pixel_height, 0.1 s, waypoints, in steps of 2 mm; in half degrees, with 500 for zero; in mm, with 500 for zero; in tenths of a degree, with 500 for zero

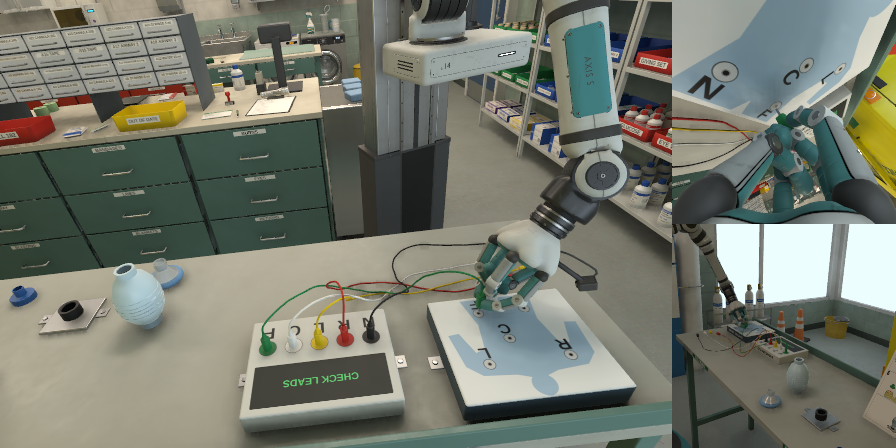R 206 466 454, -61 78 -17, -78 -62 -5, 23, tips 0 32 90, 14 -1 144, -3 -11 125, 8 -13 107, -9 0 142. Base. Camera 1381, -5 54 84, 100 10 0

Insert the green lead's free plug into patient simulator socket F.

R481302451499499500506t500496510i485502490m492496490r505496486l515501490 B500500500
